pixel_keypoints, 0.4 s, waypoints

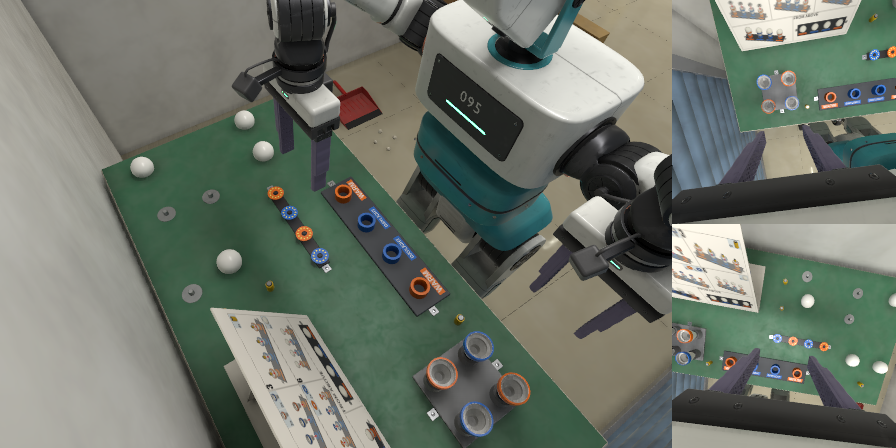R -57 -101 689, -5 56 83, -57 -70 44, 88. L 309 111 560, 1 54 84, -55 -71 45, 68. Base. Camera 848, 1 -53 -85

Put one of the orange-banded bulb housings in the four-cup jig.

R400360562412453566397425528 L800603630729614607779688609 B500500500
